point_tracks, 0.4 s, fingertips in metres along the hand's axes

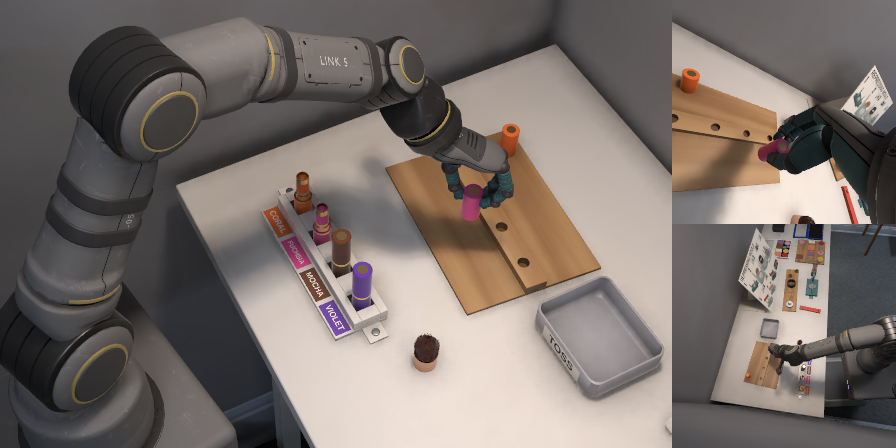R 157 -34 1271, 0 60 80, 98 15 -12, 16, tips 13 24 104, 20 53 105, 6 53 105. Base. Camera 1107, 1 -60 -80
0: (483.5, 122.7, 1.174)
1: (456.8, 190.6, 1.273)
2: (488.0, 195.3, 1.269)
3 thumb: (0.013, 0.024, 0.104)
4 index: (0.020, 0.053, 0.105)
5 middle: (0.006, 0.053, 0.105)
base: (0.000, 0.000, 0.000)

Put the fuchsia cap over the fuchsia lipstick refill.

0: (364.7, 106.9, 1.164)
1: (352.6, 177.8, 1.261)
2: (371.0, 180.7, 1.259)
3 thumb: (0.014, 0.034, 0.101)
4 index: (0.019, 0.048, 0.104)
5 middle: (0.005, 0.047, 0.103)
